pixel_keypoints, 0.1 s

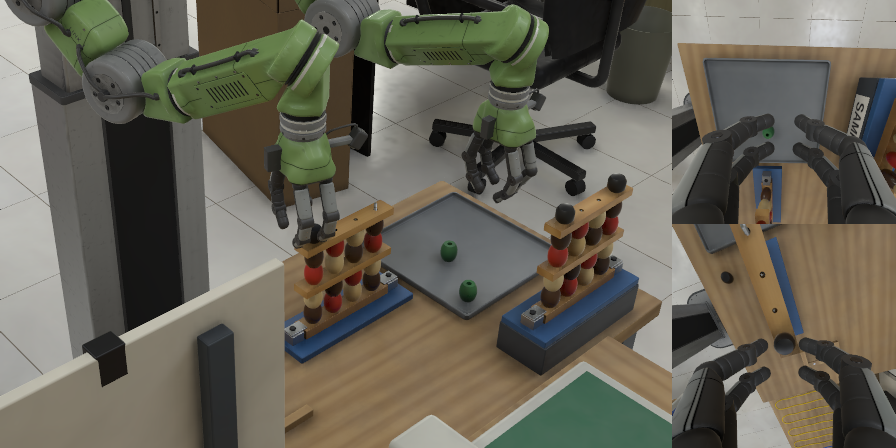R -45 3 1443, -2 82 57, 43 52 -74, 34, tips 18 -25 146, 18 25 147, -18 25 146, -18 -24 146. L 253 -61 1657, -3 82 57, 68 43 -60, 22, tips 19 19 147, 18 -19 146, -18 -19 147, -18 19 146. Base. Camera 1019, 3 -82 -57

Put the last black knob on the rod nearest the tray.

R468361496456461496480491496t500500500i500500500m500500500r500500500 L667341500667448501649434499t500499500i500501500m500500500r500499500 B500500500
